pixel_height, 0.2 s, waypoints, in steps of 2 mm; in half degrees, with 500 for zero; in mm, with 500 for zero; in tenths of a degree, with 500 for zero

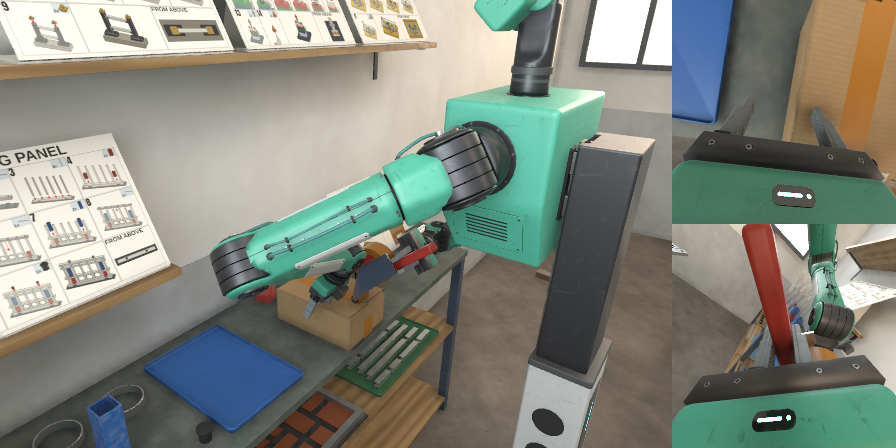R 164 558 1073, -60 0 -80, -51 -77 38, 22. L -43 700 1102, -35 90 26, 59 -1 81, 79. Base. Camera 1619, 0 39 92, 100 -1 0

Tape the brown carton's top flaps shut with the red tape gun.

R411269528501500501478 L317307457498500501501 B500500500
